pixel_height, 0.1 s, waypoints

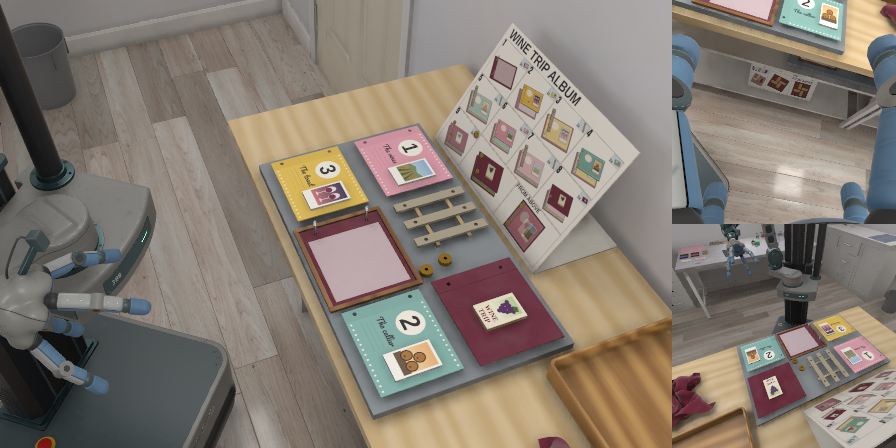R -330 857 594, 71 65 27, 1 37 -93, 160, tips 0 -93 158, 93 0 158, 0 93 158, -93 0 158. Base. Camera 1111, 0 74 67, 100 0 0

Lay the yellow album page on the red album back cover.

R105317253500500500500 B520501542
